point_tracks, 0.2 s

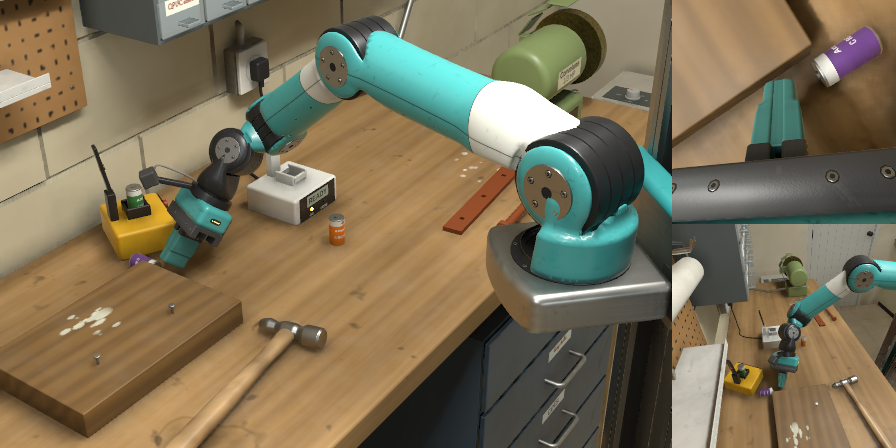R -248 50 1543, -52 84 14, -49 -42 76, 0. Camera 853, -2 -87 -50
0: (213.0, 189.3, 1.527)
1: (176.3, 258.5, 1.536)
2: (171.5, 252.7, 1.551)

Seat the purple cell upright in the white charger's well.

0: (208.4, 174.2, 1.515)
1: (180.0, 250.9, 1.513)
2: (163.4, 234.3, 1.552)
